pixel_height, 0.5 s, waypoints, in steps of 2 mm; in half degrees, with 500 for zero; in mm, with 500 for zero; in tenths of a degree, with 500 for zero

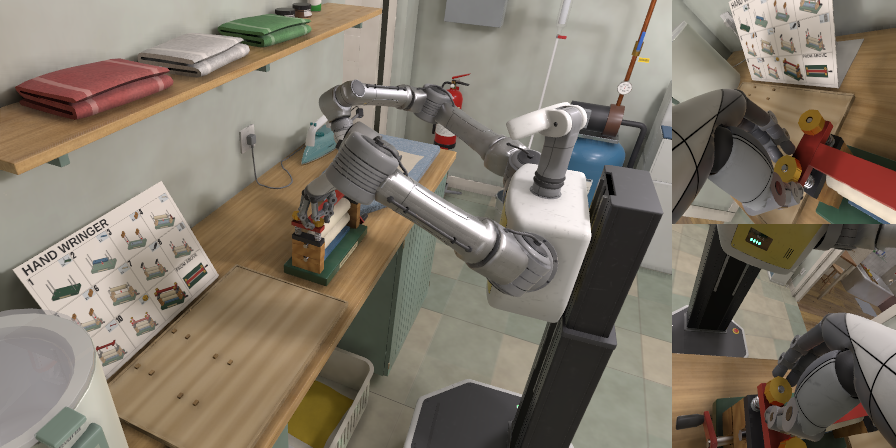R 77 689 1313, -1 100 -1, 51 0 -86, 31, tips 15 27 134, 25 74 136, 6 75 135, -11 44 71. L -27 690 1087, 0 100 1, 86 0 50, 31, tips 15 -27 135, 25 -75 136, 7 -75 136, -11 -43 71. Base. Camera 1747, 1 54 84, 100 -3 0

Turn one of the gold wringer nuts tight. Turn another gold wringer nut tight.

R355179529501491499501t500500500m500501500r500500499 L317219529499491500499t500499499i500500500m500501500r500500499 B500499500
